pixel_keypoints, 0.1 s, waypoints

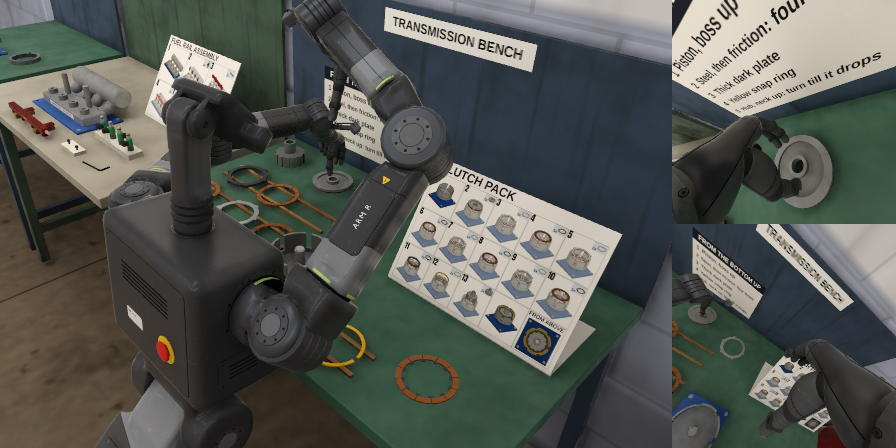R 37 -230 1159, -2 84 54, 72 -36 59, 96, tips 15 -12 123, 21 106 124, 4 106 125, -13 107 122, -28 104 102. L -5 -171 1729, -2 84 55, -33 51 -79, 56, tips 15 -11 124, 24 -82 126, 7 -82 125, -10 -40 66, -21 -39 59. Base. Camera 1713, 2 -84 -55

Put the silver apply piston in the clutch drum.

R520234499496336500537314500 L498357501492422499502404502t500500500i500500500m500500500r500500500l500500500 B499500500
